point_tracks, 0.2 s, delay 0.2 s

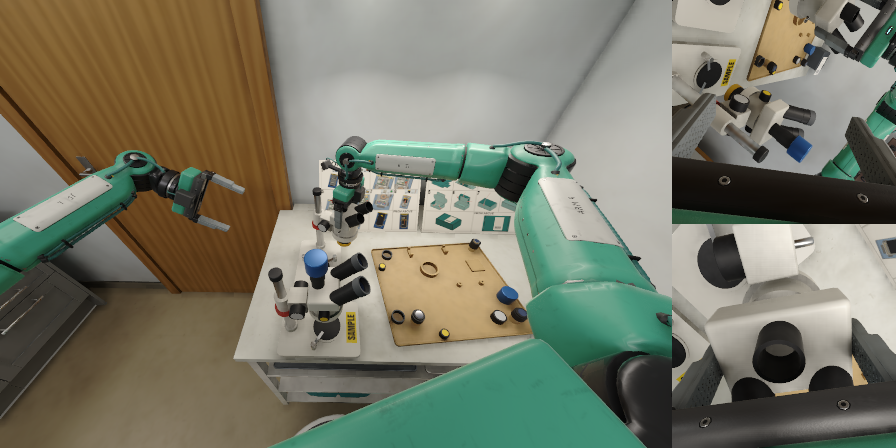R 34 -29 717, -4 72 69, 51 -58 64, 98. L -269 -38 576, 86 39 32, 50 -78 -38, 110. Base. Camera 691, 0 -73 -68
0: (348.7, 182.1, 0.634)
1: (336.4, 224.7, 0.679)
2: (354.0, 204.2, 0.754)
10: (179.8, 187.7, 0.538)
11: (238.7, 187.1, 0.552)
12: (222.6, 227.8, 0.601)
base: (0.000, 0.000, 0.000)

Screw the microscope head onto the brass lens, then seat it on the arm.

0: (348.5, 182.7, 0.633)
1: (337.3, 224.0, 0.683)
2: (353.0, 205.7, 0.750)
10: (179.4, 187.7, 0.537)
11: (238.4, 187.1, 0.550)
12: (222.4, 228.0, 0.600)
